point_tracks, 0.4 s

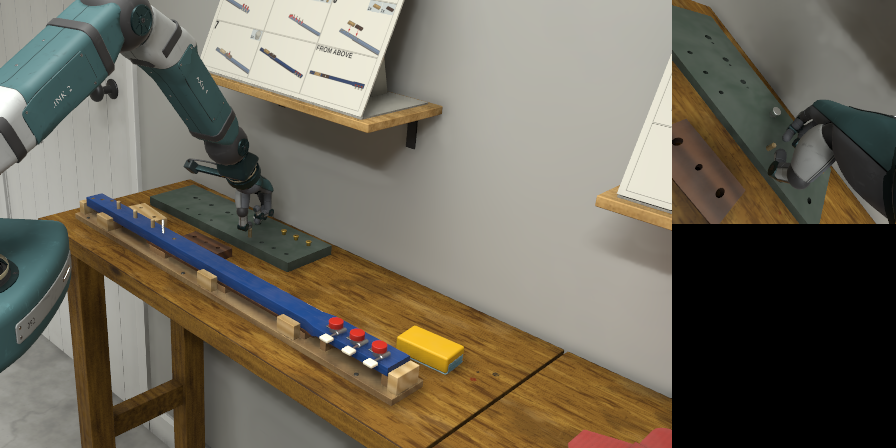R -162 8 1577, -5 92 40, 48 -32 82, 8, tips 18 31 106, 18 63 108, 7 44 74. Base. Camera 1547, 5 -92 -39
0: (254.0, 170.1, 1.529)
1: (249.1, 229.6, 1.565)
2: (257.0, 225.0, 1.588)
3: (0.018, 0.031, 0.106)
4: (0.018, 0.063, 0.108)
5: (0.007, 0.044, 0.074)
base: (0.000, 0.000, 0.000)

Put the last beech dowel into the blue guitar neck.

0: (250.9, 174.5, 1.537)
1: (246.2, 233.6, 1.573)
2: (253.9, 228.9, 1.596)
3: (0.018, 0.030, 0.106)
4: (0.018, 0.062, 0.108)
